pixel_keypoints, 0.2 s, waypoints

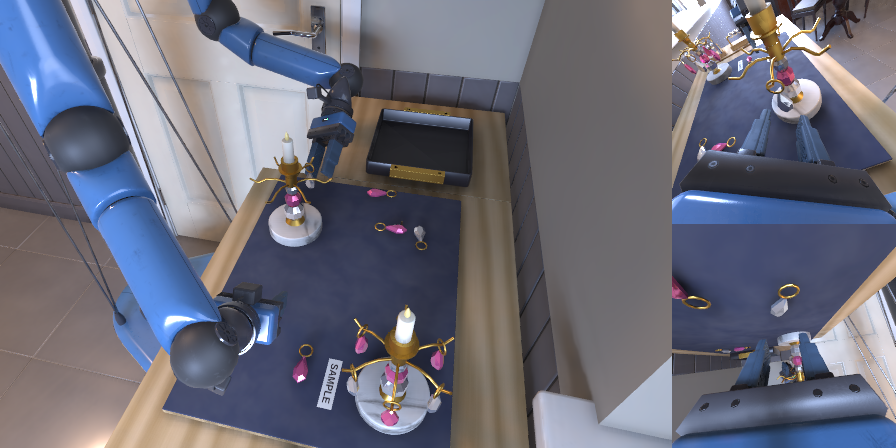R -113 122 718, 16 -11 98, -98 -14 14, 42. L -34 -112 926, -26 93 -26, -72 -1 70, 38. Base. Camera 668, 0 -71 -71

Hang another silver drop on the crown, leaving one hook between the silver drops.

R403646500 L503338493483419514495411495 B500500500
